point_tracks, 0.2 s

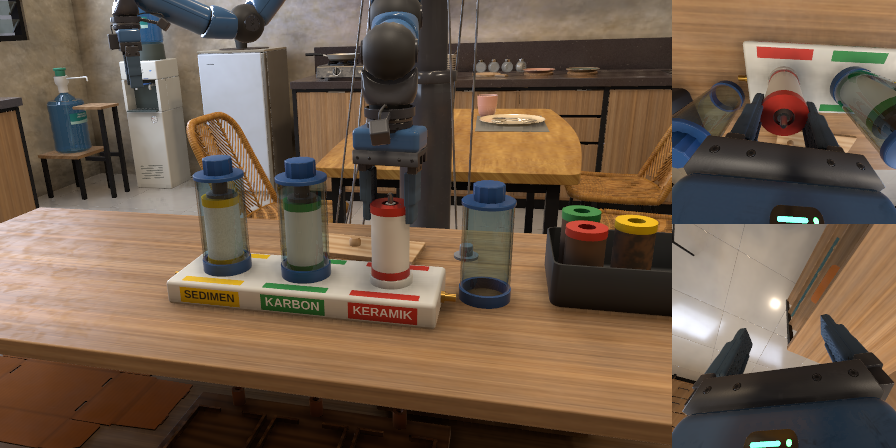R -497 -352 1455, 4 95 32, 39 28 -88, 94. L 79 -18 853, 4 95 32, -91 -10 39, 53. Base. Camera 409, -4 -95 -32
0: (126.4, 29.5, 1.416)
1: (131.8, 79.0, 1.505)
2: (135.8, 82.2, 1.405)
10: (388.8, 128.1, 0.815)
11: (365.8, 208.5, 0.868)
12: (413.6, 213.0, 0.839)
base: (0.000, 0.000, 0.000)

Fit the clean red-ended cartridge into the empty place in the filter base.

0: (126.3, 29.4, 1.416)
1: (131.8, 78.9, 1.504)
2: (135.7, 82.2, 1.404)
10: (388.8, 129.6, 0.817)
11: (357.9, 209.1, 0.874)
12: (422.1, 215.2, 0.836)
